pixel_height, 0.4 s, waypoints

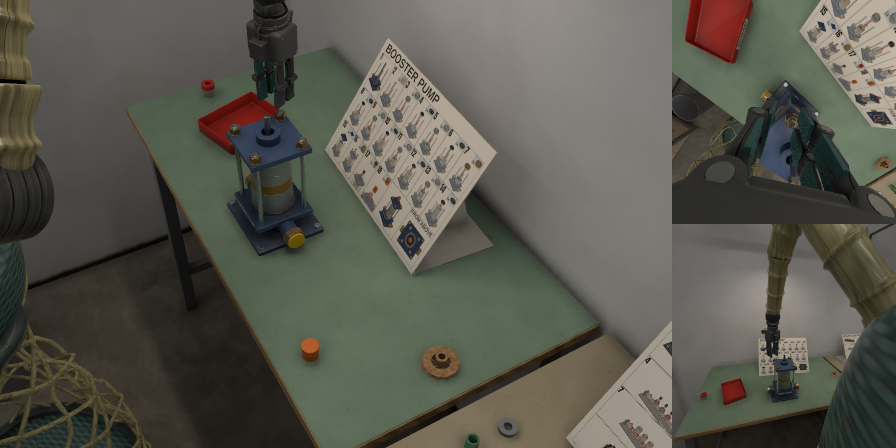R -115 840 1186, -1 100 0, 81 0 -58, 30. Base. Camera 1112, 0 71 70, 100 0 0

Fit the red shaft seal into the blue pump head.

R259073266500443500500 B500500500
